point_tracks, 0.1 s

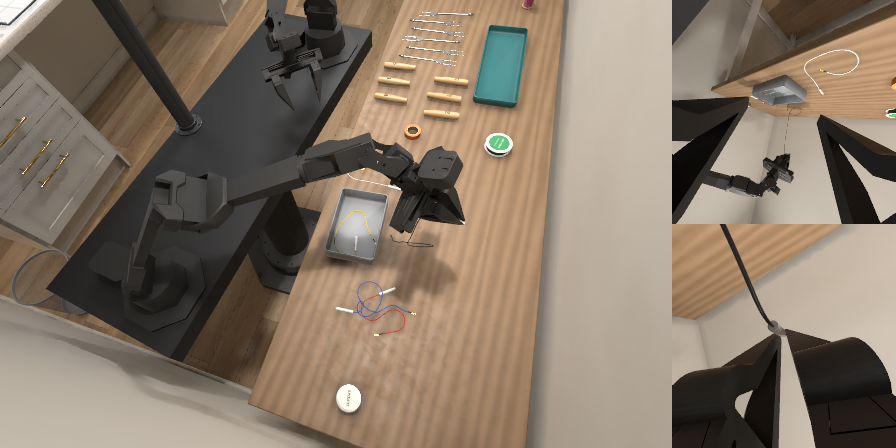R 208 -9 618, 80 52 29, 47 -85 23, 6. L -75 -306 910, 36 91 20, 92 -38 9, 66. Camera 818, -11 -46 -88
0: (404.8, 178.7, 0.584)
1: (454.7, 224.4, 0.615)
2: (460.7, 211.6, 0.621)
10: (286.4, 52.4, 0.886)
11: (320.9, 94.6, 0.914)
12: (289.0, 106.8, 0.906)

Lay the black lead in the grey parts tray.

0: (396.4, 165.1, 0.544)
1: (455.0, 206.2, 0.578)
2: (458.5, 195.1, 0.583)
10: (286.4, 52.5, 0.886)
11: (320.9, 94.7, 0.914)
12: (289.0, 106.9, 0.906)
